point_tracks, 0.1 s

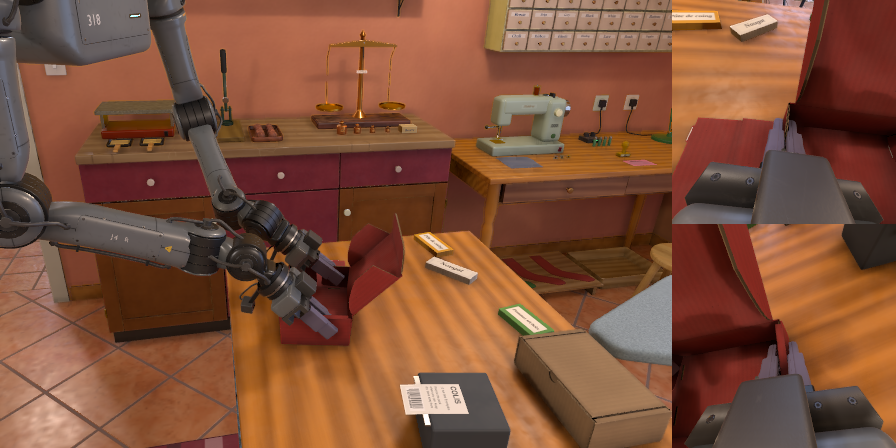R -14 193 983, 69 65 32, -1 45 -89, 15. L 2 117 1167, 78 60 20, -7 40 -91, 6. Base. Camera 624, 2 -91 -42
0: (281.7, 286.4, 0.945)
1: (327.8, 319.6, 0.999)
2: (327.3, 331.3, 0.968)
10: (293.4, 243.6, 1.143)
11: (335.5, 278.1, 1.155)
12: (336.3, 272.3, 1.179)
base: (0.000, 0.000, 0.000)

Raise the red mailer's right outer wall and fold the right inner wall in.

0: (281.6, 287.7, 0.948)
1: (326.4, 325.6, 0.992)
2: (326.0, 332.0, 0.974)
10: (292.9, 244.5, 1.145)
11: (335.0, 278.6, 1.157)
12: (335.8, 273.4, 1.179)
